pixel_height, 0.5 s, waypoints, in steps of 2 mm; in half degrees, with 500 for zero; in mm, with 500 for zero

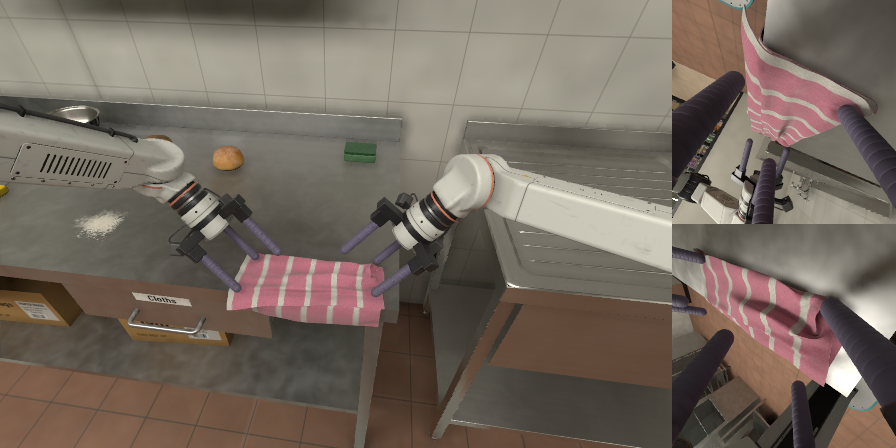R 59 488 444, -65 76 -3, 49 45 75, 93. L -157 498 460, 62 75 -22, -27 47 84, 99. Camera 1418, 0 65 76, 100 0 0

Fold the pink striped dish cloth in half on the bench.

R366273459498500501500 L255264458499500500501
